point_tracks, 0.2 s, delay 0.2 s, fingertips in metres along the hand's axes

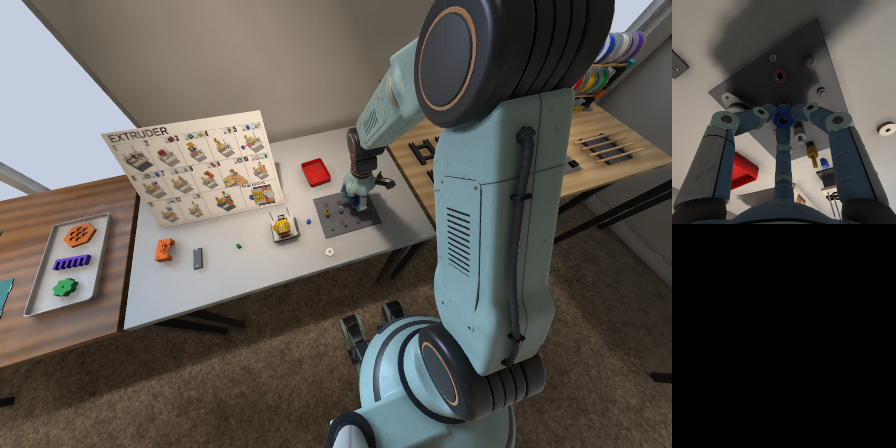R 68 -75 749, -1 47 88, -68 65 -35, 18, tips 0 -18 146, 15 8 146, -15 7 146. Base. Head -17 61. Camera 1450, 0 -48 -88
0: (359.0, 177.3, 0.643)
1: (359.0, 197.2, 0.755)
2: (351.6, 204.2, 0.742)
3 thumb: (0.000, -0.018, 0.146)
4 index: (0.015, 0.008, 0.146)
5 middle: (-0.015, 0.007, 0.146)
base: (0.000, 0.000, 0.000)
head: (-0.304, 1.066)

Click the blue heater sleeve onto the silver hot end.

0: (359.0, 176.9, 0.643)
1: (357.5, 198.6, 0.753)
2: (353.1, 202.8, 0.744)
3 thumb: (0.000, -0.009, 0.142)
4 index: (0.005, 0.003, 0.141)
5 middle: (-0.005, 0.003, 0.141)
